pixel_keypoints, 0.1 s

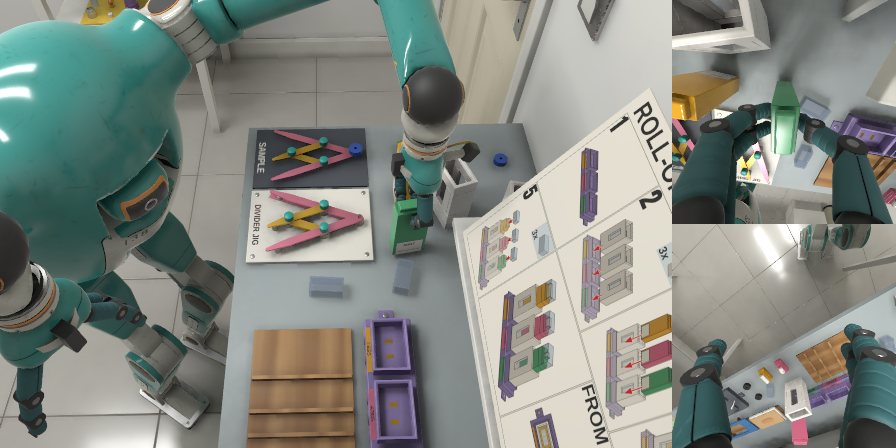R -280 158 642, 1 58 81, 49 -71 50, 126, tips 0 -75 146, 12 74 147, -12 74 147. L 119 -20 892, 0 58 81, 19 80 -57, 21, tips 0 20 145, 12 -19 146, -12 -19 146. Base. Camera 823, -1 -58 -81

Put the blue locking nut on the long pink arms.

R205637500 L591406498584493503579473494t500490496i500509497m500507497 B500500500
